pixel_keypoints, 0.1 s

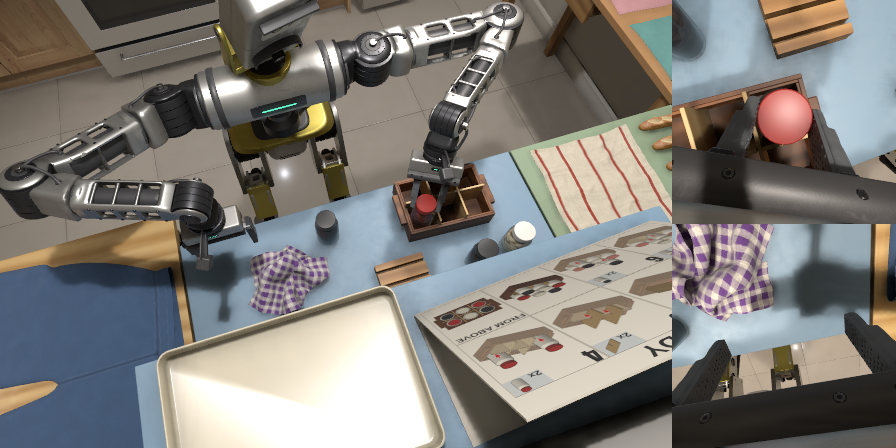R -233 44 935, 4 39 92, -96 27 -7, 110. L 206 -47 1005, -8 77 63, -97 -20 12, 47. Base. Camera 1849, -4 -39 -92

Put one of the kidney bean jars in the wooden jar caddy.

R373496500 L600403504576466503601473505
